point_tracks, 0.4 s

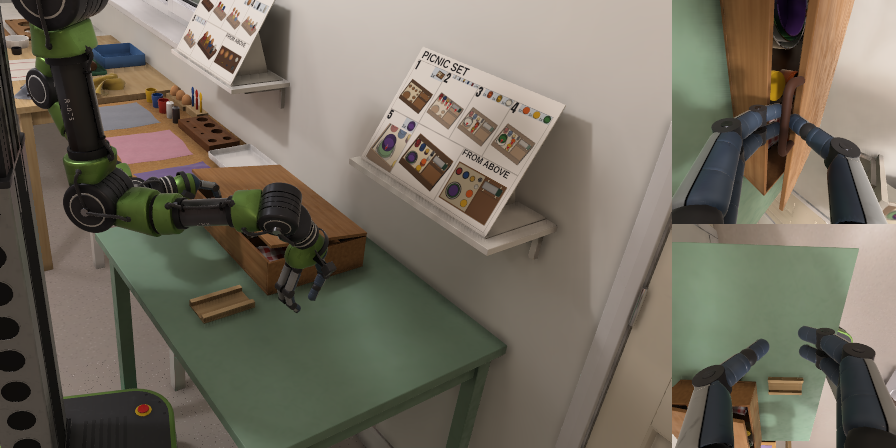R -66 148 1338, -9 86 50, -74 27 -61, 32, tips 0 -25 145, 12 24 147, -12 24 146. L -321 -50 1798, 60 34 72, 56 -82 -8, 4, tips 0 12 146, 12 -9 147, -12 -9 147. Base. Camera 1027, 9 -86 -49
0: (305.9, 246.3, 1.278)
1: (311.8, 292.8, 1.354)
2: (291.7, 301.6, 1.322)
3: (0.000, -0.025, 0.145)
4: (0.012, 0.024, 0.147)
5: (-0.012, 0.024, 0.146)
10: (181.0, 187.6, 1.711)
11: (217.8, 200.9, 1.797)
12: (213.0, 208.2, 1.799)
13: (0.000, 0.012, 0.146)
14: (0.012, -0.009, 0.147)
15: (-0.012, -0.009, 0.147)
base: (0.000, 0.000, 0.000)

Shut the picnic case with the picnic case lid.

0: (305.7, 246.2, 1.278)
1: (311.8, 292.6, 1.354)
2: (291.3, 301.7, 1.321)
3: (0.000, -0.026, 0.145)
10: (180.4, 192.0, 1.716)
11: (216.9, 205.4, 1.802)
12: (212.9, 211.6, 1.803)
13: (0.000, 0.005, 0.142)
14: (0.012, -0.001, 0.143)
15: (-0.012, 0.000, 0.143)
